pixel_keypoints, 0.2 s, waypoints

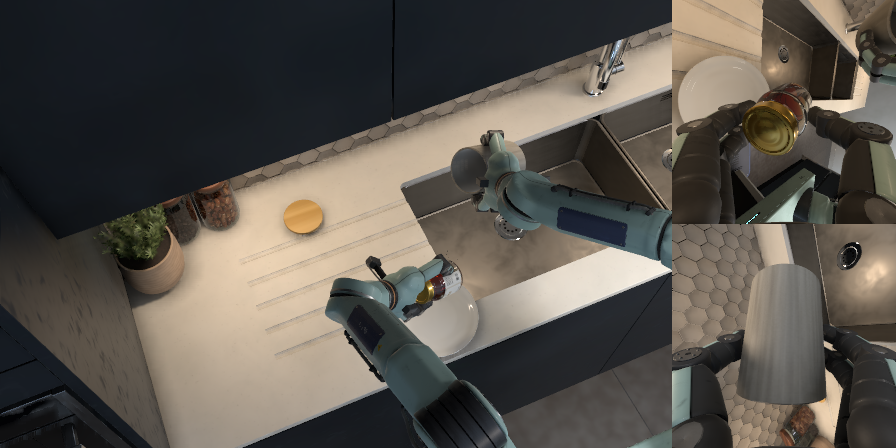R 308 -117 1548, -7 -27 96, -2 96 27, 85, tips 0 -55 176, 15 54 178, -15 51 178. L 195 121 1509, 59 -6 80, 55 -70 -46, 61, tips 0 41 176, 15 -44 178, -15 -41 178. Camera 2460, -6 -51 -86

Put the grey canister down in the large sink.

R663428515646384518639447510t500532495i500473496m500474496 L572592501607575511585608501t500471491i500526494m500525494
